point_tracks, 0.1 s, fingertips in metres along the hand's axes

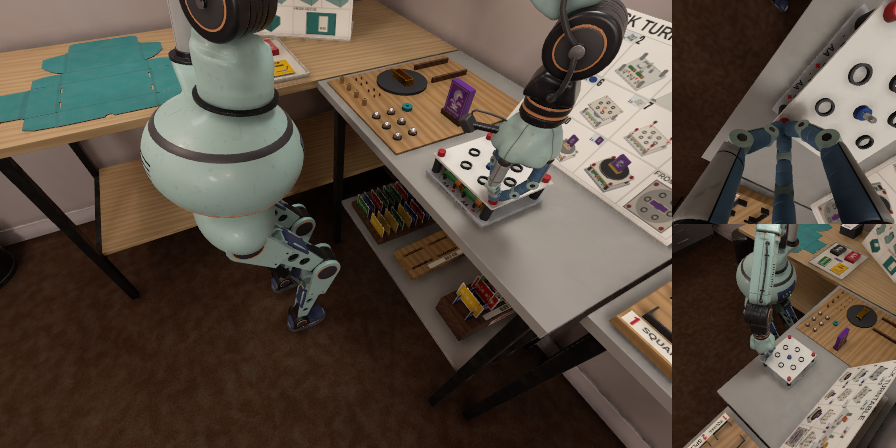R 285 -56 568, -1 63 77, 81 -45 38, 0, tips 0 -6 147, 7 4 147, -6 4 147. Base. Camera 1278, 2 -64 -77
0: (529.4, 133.5, 0.475)
1: (493.6, 193.7, 0.565)
2: (500.7, 189.0, 0.572)
3 thumb: (0.000, -0.006, 0.147)
4 index: (0.007, 0.004, 0.147)
5 middle: (-0.006, 0.004, 0.147)
base: (0.000, 0.000, 0.000)

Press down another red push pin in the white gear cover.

0: (529.8, 132.4, 0.474)
1: (490.4, 195.0, 0.560)
2: (503.6, 186.3, 0.574)
3 thumb: (0.000, 0.015, 0.134)
4 index: (-0.018, -0.010, 0.128)
5 middle: (0.019, -0.010, 0.128)
